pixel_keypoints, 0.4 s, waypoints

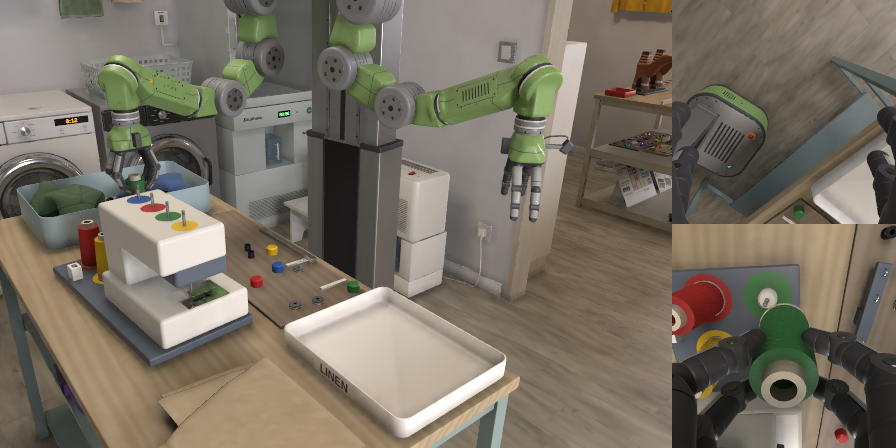R -475 -91 1363, 0 92 40, 74 -26 62, 23, tips 19 -19 146, 18 20 146, -18 19 145, -18 -19 146. L 383 -47 1207, -2 92 39, -14 39 -91, 126, tips 18 74 147, 18 -74 147, -18 -74 147, -18 74 147. Base. Camera 1422, 1 -92 -39

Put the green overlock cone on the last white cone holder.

R282382506284456509295452502t499511496i500483494m500483494r500517494 L688383501685485500675448500 B500500500
